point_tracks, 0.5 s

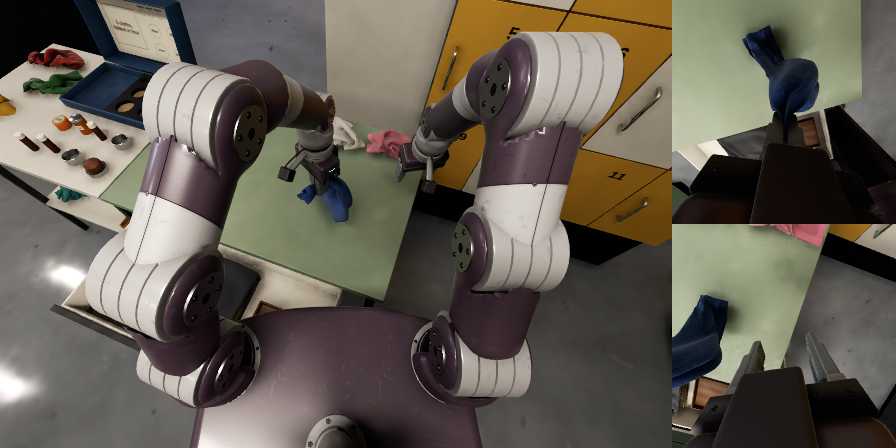R 193 -127 761, 0 25 97, 99 -13 3, 60. L -39 -89 724, 0 49 87, 64 67 -38, 9. Base. Head 0 60. Camera 949, 0 -50 -87
0: (425.2, 149.6, 0.645)
1: (396.0, 174.7, 0.760)
2: (427.0, 170.7, 0.763)
10: (315.8, 151.1, 0.619)
11: (322.4, 189.8, 0.718)
12: (315.0, 182.4, 0.729)
base: (0.000, 0.000, 0.000)
head: (-0.002, 1.048)

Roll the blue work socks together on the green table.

0: (431.2, 132.8, 0.604)
1: (399.3, 162.0, 0.719)
2: (432.2, 157.8, 0.722)
10: (314.3, 134.0, 0.578)
11: (321.1, 177.0, 0.678)
12: (314.2, 170.4, 0.687)
